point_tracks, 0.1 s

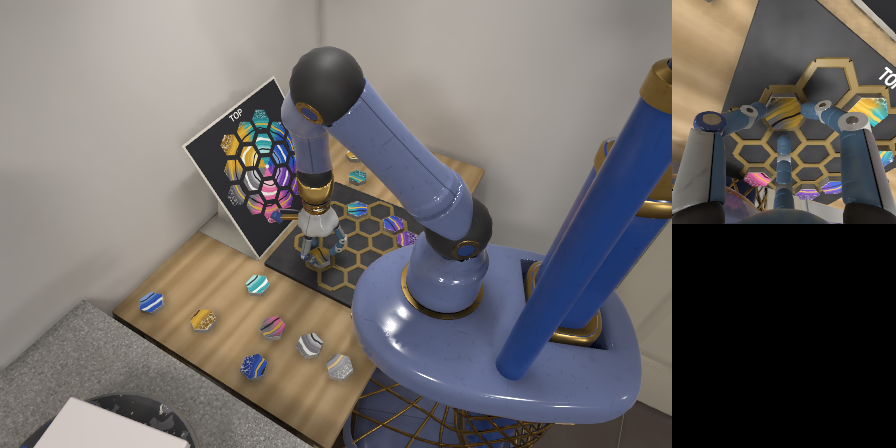R -39 63 1084, 1 68 73, 51 -63 58, 45, tips 0 -31 146, 26 15 146, -26 15 147. Base. Camera 892, -1 -67 -74
0: (316.4, 214.4, 0.996)
1: (311.0, 258.6, 1.065)
2: (325.6, 240.3, 1.103)
3: (0.000, -0.031, 0.146)
4: (0.026, 0.015, 0.146)
5: (-0.026, 0.015, 0.147)
base: (0.000, 0.000, 0.000)

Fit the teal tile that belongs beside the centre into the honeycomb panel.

0: (310.5, 211.9, 0.982)
1: (305.9, 257.1, 1.050)
2: (319.9, 238.2, 1.089)
3: (0.000, -0.030, 0.146)
4: (0.027, 0.016, 0.147)
5: (-0.027, 0.016, 0.147)
